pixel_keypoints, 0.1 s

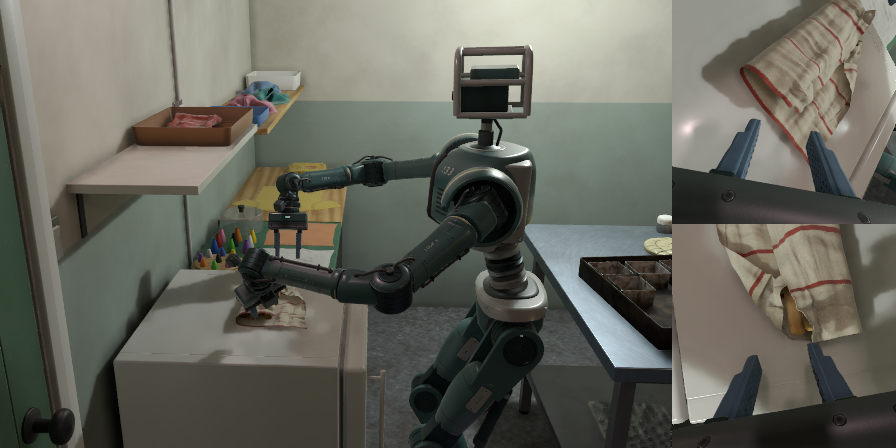R -140 88 1905, -1 99 -10, -100 -1 2, 48. L -174 199 1593, 0 53 85, 81 -50 32, 48. Base. Camera 773, 0 -95 -32

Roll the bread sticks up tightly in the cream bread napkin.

R453483503464544501440544501 L423584502440612499416629501 B500500500
